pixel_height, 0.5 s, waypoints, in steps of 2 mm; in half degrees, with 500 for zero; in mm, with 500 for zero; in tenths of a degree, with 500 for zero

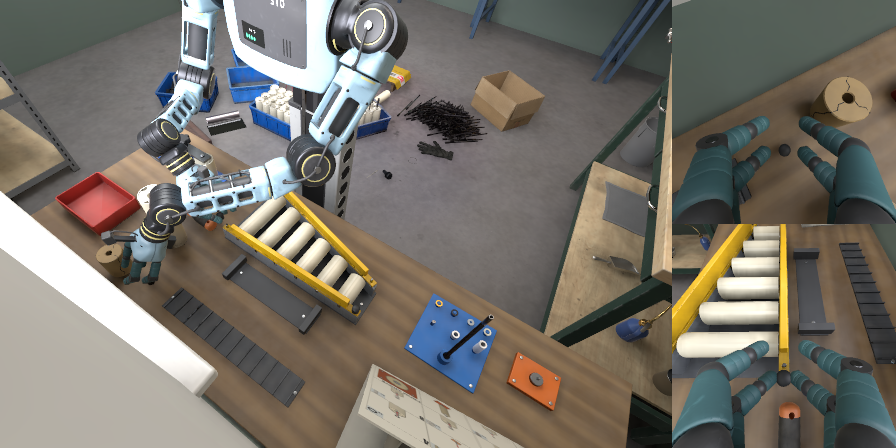R -242 691 534, 56 74 -37, -56 0 -83, 30, tips 19 -23 131, 19 23 131, -19 14 130, -19 -15 130. L -415 728 383, -52 82 -25, -44 0 90, 30, tips 19 23 131, 19 -23 131, -19 -23 131, -19 23 131. Base. Camera 1555, 6 80 60, 100 -7 0

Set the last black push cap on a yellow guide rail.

R227219427500500500501t500500500i500500500m500486493r500514494 L140278394500500500501i500500500m500500500r500500500
